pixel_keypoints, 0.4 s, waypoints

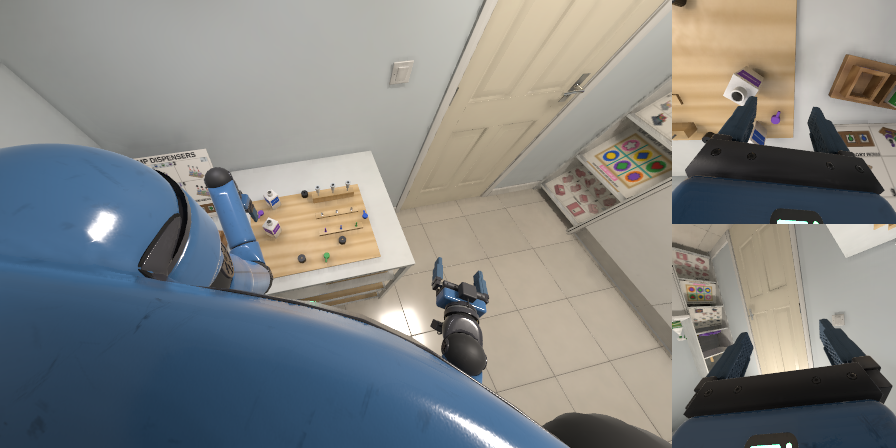R 331 125 608, 35 -60 72, -93 -32 18, 94. L -352 -25 867, -1 48 88, -100 -1 0, 72. Base. Camera 908, 0 -48 -88

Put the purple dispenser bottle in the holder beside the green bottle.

R622625500 L419462522419483530438495508
